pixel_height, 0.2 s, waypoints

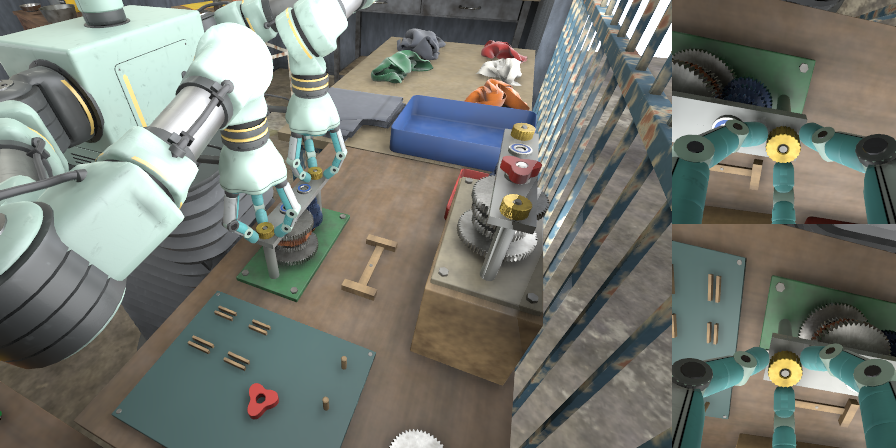R -118 366 410, 0 100 0, 67 0 75, 30, tips 0 -22 146, 20 12 147, -20 12 147. L -45 367 574, 0 100 0, -29 0 96, 30, tips 0 23 147, 20 -12 147, -20 -12 147. Base. Camera 494, -1 66 75, 100 2 0

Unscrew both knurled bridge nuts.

R263227126500505500495t500502500i498498500m502498500 L314169125500505500493t500497500i497502500m504502500 B500500500
